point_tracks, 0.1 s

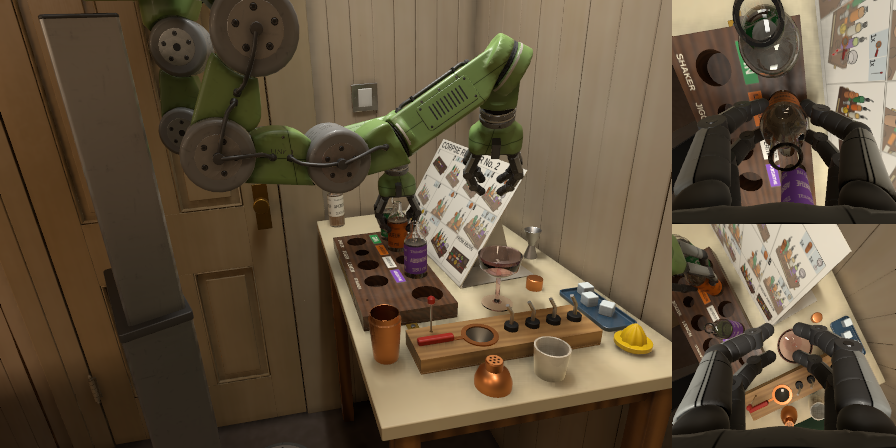R 311 -82 869, 19 68 71, 96 4 -29, 20, tips 18 -18 147, 18 18 146, -18 18 146, -18 -18 147. L 161 0 1135, 9 86 50, 100 -7 -5, 33, tips 19 25 146, 18 -24 146, -18 -25 146, -18 25 146. Base. Camera 529, -7 -93 -36
0: (494.6, 132.5, 0.784)
1: (479.7, 182.1, 0.875)
2: (500.8, 182.3, 0.863)
3: (0.018, -0.018, 0.147)
4: (0.018, 0.018, 0.146)
5: (-0.018, 0.018, 0.146)
6: (-0.018, -0.018, 0.147)
10: (395.5, 181.2, 1.075)
11: (406.6, 222.2, 1.134)
12: (386.3, 223.6, 1.137)
13: (0.019, 0.025, 0.146)
14: (0.018, -0.024, 0.146)
15: (-0.018, -0.025, 0.146)
16: (-0.018, 0.025, 0.146)
base: (0.000, 0.000, 0.000)

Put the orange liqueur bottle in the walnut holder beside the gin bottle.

0: (499.7, 136.7, 0.781)
1: (484.8, 186.5, 0.871)
2: (506.2, 186.9, 0.859)
3: (0.018, -0.018, 0.146)
6: (-0.018, -0.019, 0.147)
10: (395.4, 181.4, 1.075)
11: (403.7, 222.6, 1.134)
12: (388.9, 223.6, 1.137)
13: (0.018, 0.021, 0.145)
14: (0.019, -0.018, 0.144)
15: (-0.018, -0.018, 0.144)
16: (-0.018, 0.018, 0.144)
